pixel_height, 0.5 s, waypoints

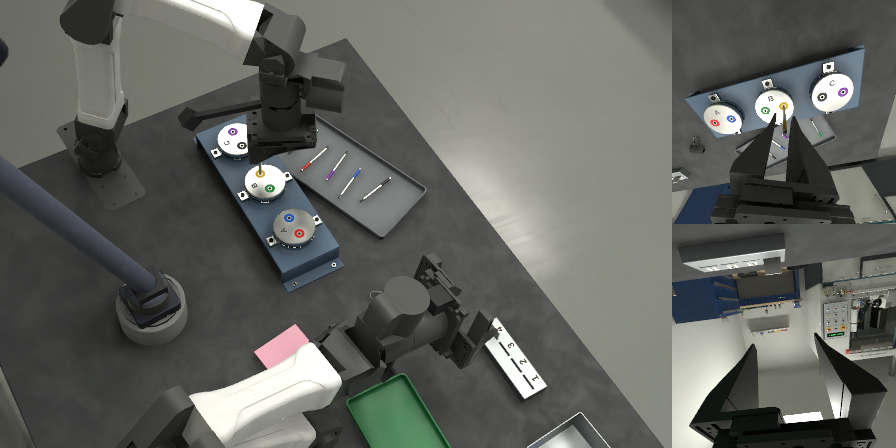R 245 1177 619, 81 25 54, -57 7 82, 75. L -68 1192 894, 2 100 3, -7 -3 100, 20. Camera 1306, 4 84 54, 100 -5 0

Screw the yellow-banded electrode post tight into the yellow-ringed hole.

R471313129 L255154113498382498500
